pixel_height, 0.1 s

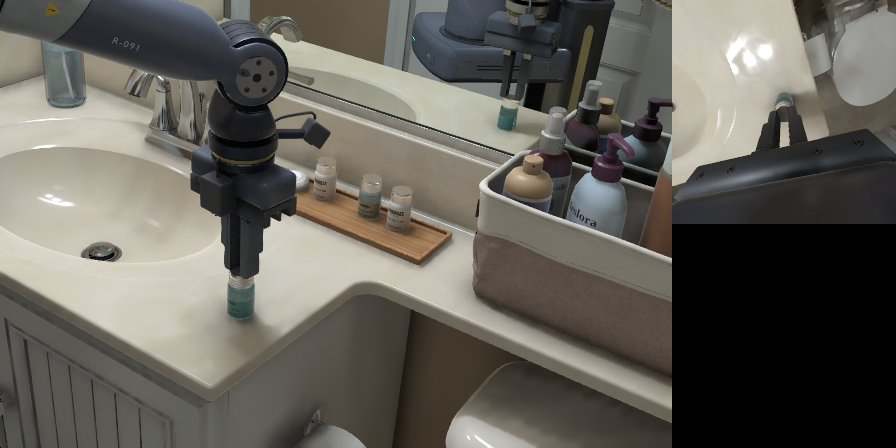R -66 510 793, 1 100 0, 75 0 -66, 14. Camera 578, 4 50 87, 100 -7 0

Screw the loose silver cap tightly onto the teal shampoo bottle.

R238275050499504501500
